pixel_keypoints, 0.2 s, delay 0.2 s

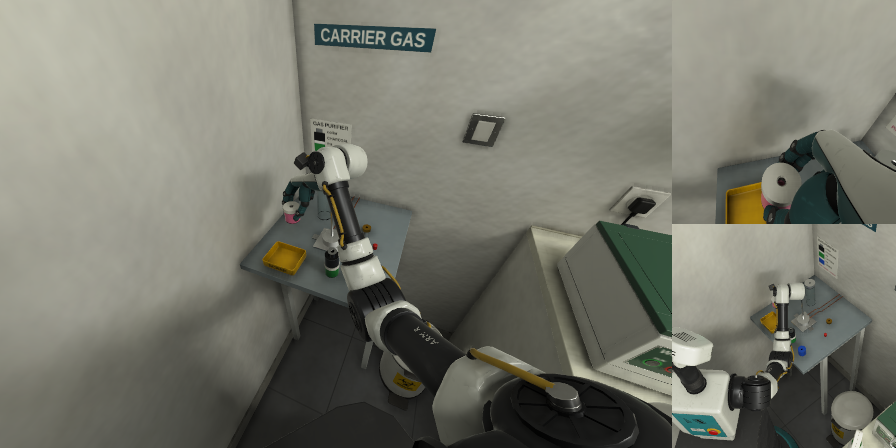R -120 -35 682, -39 83 40, -55 -56 62, 34, tips 16 21 124, 24 70 125, 6 71 125, -11 42 56, -22 42 51. Base. Head -25 40. Camera 618, 1 -74 -67

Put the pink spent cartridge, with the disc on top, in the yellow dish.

R467465590457524588451513570t502521495i499490497m500490497r500500500l500500500 B500500500 E501500
